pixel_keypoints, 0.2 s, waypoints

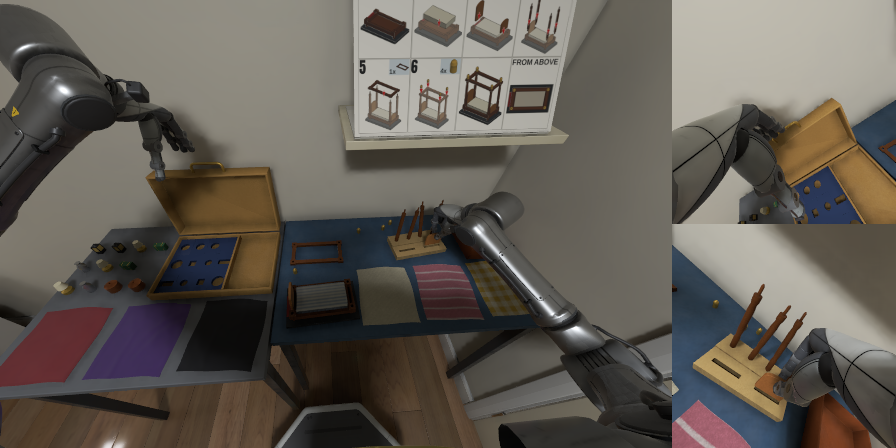R 326 32 740, -1 66 75, -23 -73 64, 0, tips 17 42 134, 18 59 135, 7 49 68, -11 47 60. L -357 -144 507, 0 71 71, 7 71 -71, 104, tips 9 10 133, 25 -112 135, 7 -113 135, -11 -113 131. Base. Head -4 45. Camera 630, 0 -70 -71

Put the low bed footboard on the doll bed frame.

R610482410597528420592521420t501515494i503485494m500500500r500499500 L307315498327426499351383499 B500500500
